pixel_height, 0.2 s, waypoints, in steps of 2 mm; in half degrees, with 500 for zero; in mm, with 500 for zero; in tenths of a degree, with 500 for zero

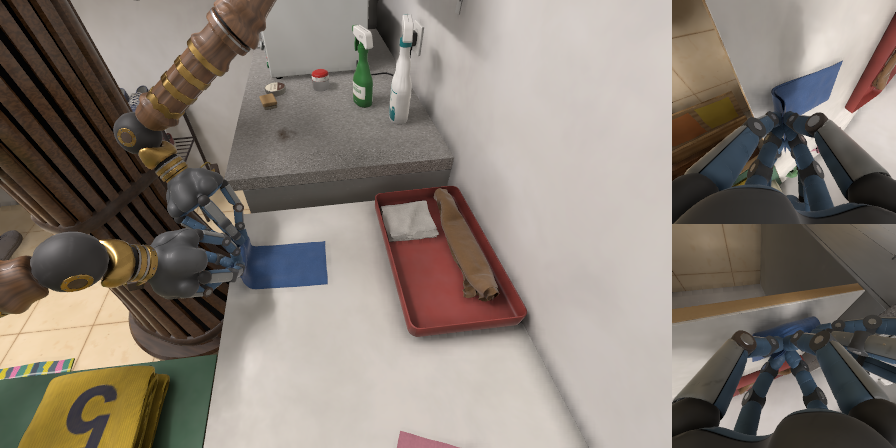R -249 539 387, 46 74 48, 39 -66 64, 4, tips 0 -12 176, 11 -3 175, 0 12 177, -13 5 176. L -256 534 460, 53 79 -31, 69 -20 69, 1, tips 0 11 181, 11 -3 183, 0 -10 183, -9 1 180. Base. Camera 1419, -4 74 68, 100 5 0

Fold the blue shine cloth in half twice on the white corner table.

R233263443499499503496t500514491i479503486m501476483r523495484 L237234445500500505499t500476485i463502474m501539474r532499477 B500500500
